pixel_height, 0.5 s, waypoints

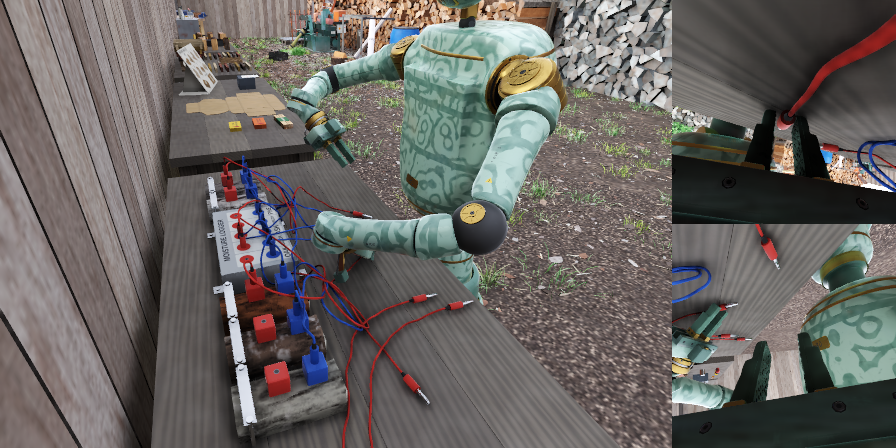R 33 411 1039, 61 65 -44, 59 0 81, 28. L 80 563 814, 41 65 64, -84 1 54, 18. Base. Camera 578, 0 51 86, 100 0 0

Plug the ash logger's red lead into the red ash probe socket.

R346160165 L365247020500500500482 B500500500
